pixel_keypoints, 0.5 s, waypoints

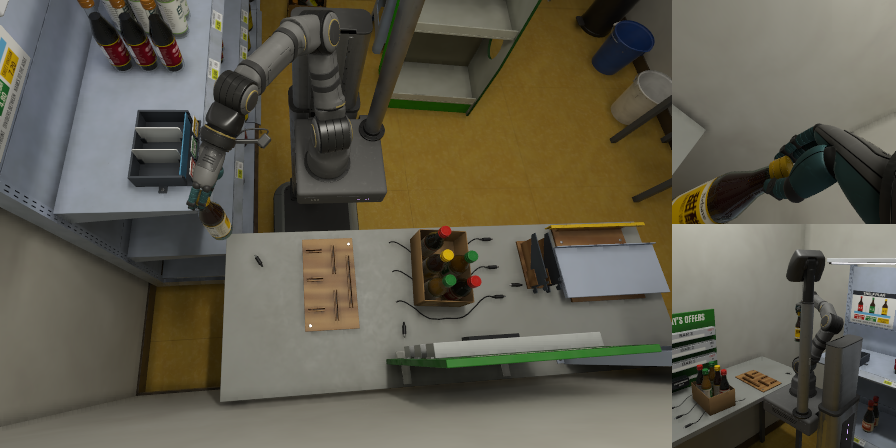R -264 -50 720, -39 56 73, -21 72 -66, 24, tips 13 21 105, 18 57 106, 4 58 107. Base. Camera 1098, 9 -35 -93

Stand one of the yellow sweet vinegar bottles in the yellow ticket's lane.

R304298557308358547296367562t501518495i499492498m500492497
